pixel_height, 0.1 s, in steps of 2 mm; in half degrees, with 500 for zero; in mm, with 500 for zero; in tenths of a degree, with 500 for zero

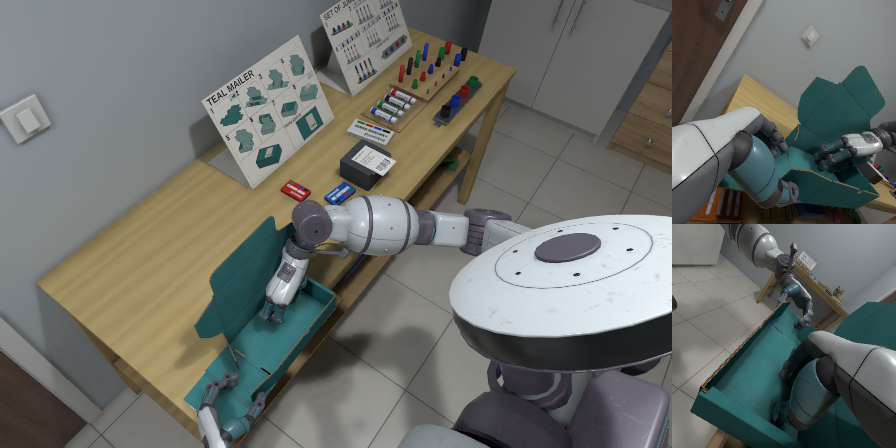R -104 1116 610, -9 99 5, -55 -1 -83, 40, tips 21 29 152, 29 88 154, 6 90 154. L -178 1105 395, 48 31 82, 86 4 -51, 55, tips 21 -20 153, 30 -95 154, 6 -96 154. Base. Camera 1920, 2 79 62, 100 -2 0

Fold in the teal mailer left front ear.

R285308395502500499504t501497500i500502501m500500500 L239380407499501500500t500500500i500500500m500500500 B500500500
